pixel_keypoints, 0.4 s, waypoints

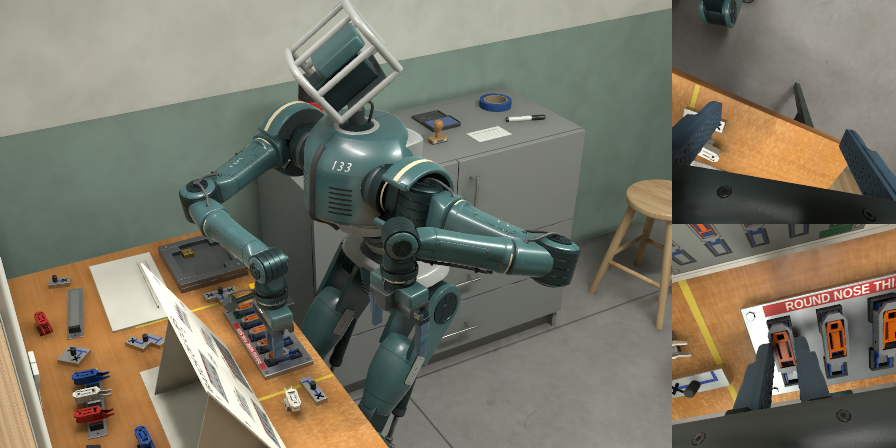R -128 262 1736, 2 86 50, -44 -44 78, 20. L 117 205 1562, 2 86 50, 62 38 -68, 110. Base. Camera 1942, -2 -86 -50

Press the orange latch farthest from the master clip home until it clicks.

R435613500441687502436677496
